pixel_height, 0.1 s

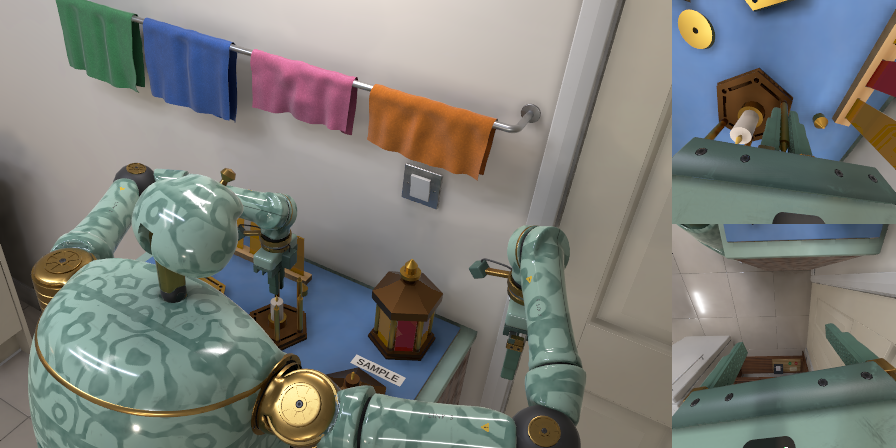R 333 845 800, 1 100 0, 33 0 94, 110. L -96 1036 1149, 0 100 0, 46 0 89, 11. Base. Camera 1119, 2 60 80, 100 -4 0

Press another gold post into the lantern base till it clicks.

R512346274 L276284085500500500517 B500500500
